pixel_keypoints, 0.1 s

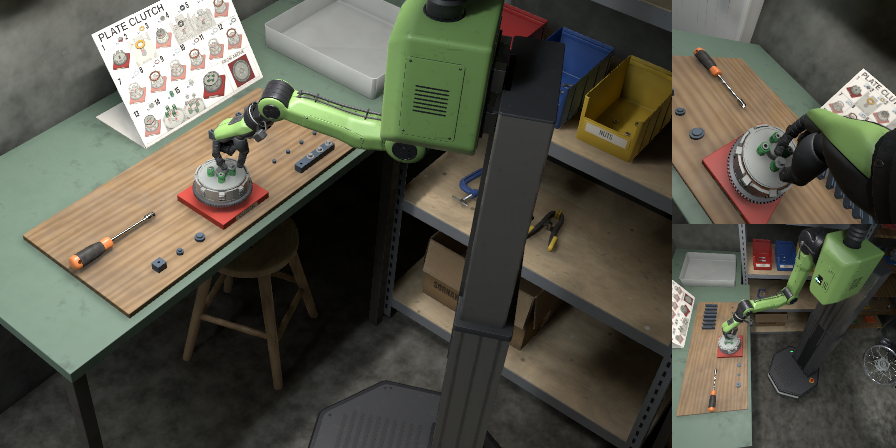R -233 -135 2088, -3 73 69, -93 -27 24, 5, tips 4 33 124, 26 61 125, 6 44 77, -10 41 67. Base. Camera 2317, 4 -73 -69

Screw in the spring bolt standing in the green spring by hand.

R393345500400410500392407500t497501500i503499500m500500500r500500499
